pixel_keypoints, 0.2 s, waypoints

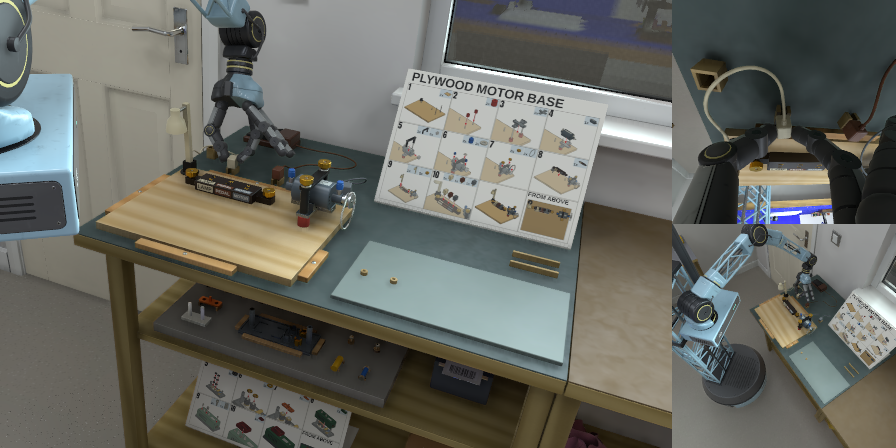R -235 -163 1457, -9 99 7, 98 10 -20, 17, tips 0 -21 177, 30 125 157, 0 20 179, -30 124 157. Base. Camera 615, 8 -87 -48

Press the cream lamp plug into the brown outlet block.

R401314500393392499402393501t500526486i500493506m500462478r500493506 B500500500
